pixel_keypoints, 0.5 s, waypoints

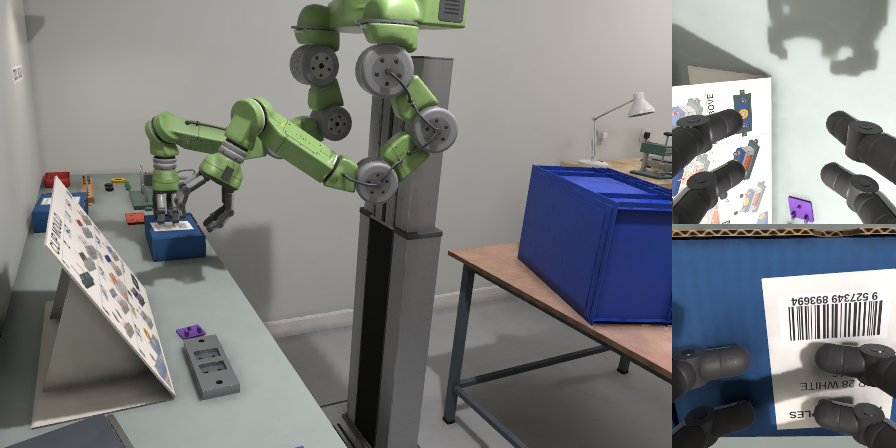R -464 -5 1450, -7 96 28, 42 29 -86, 34, tips 18 -25 130, 18 25 131, -18 25 131, -18 -26 131. L -306 -15 1164, -50 87 4, 76 41 50, 50, tips 19 33 147, 18 -33 147, -18 -33 147, -18 33 147. Base. Camera 505, 5 -95 -29

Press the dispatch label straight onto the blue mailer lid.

R325434497324493499327503494t500500500i500500500m500501500r500500500 L387418500375499501344477498t500501500i500500500m500500500r500500500 B500500500
